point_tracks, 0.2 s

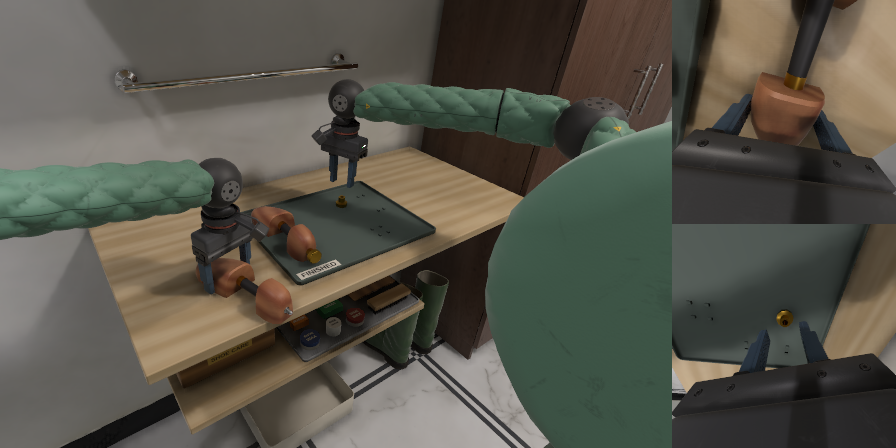R 16 -116 1071, -5 85 53, -82 -34 46, 42. L -219 104 831, -5 85 53, -60 40 -69, 83. Base. Camera 546, 4 -85 -52
0: (343.8, 134.3, 1.007)
1: (351.1, 182.0, 1.056)
2: (331.3, 175.1, 1.085)
10: (221.1, 224.4, 0.768)
11: (206.1, 287.3, 0.796)
12: (246.1, 262.5, 0.867)
base: (0.000, 0.000, 0.000)

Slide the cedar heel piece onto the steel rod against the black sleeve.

0: (343.7, 139.4, 1.021)
1: (351.6, 186.0, 1.071)
2: (331.7, 179.5, 1.098)
10: (220.8, 225.0, 0.768)
11: (208.0, 286.7, 0.800)
12: (244.2, 264.2, 0.864)
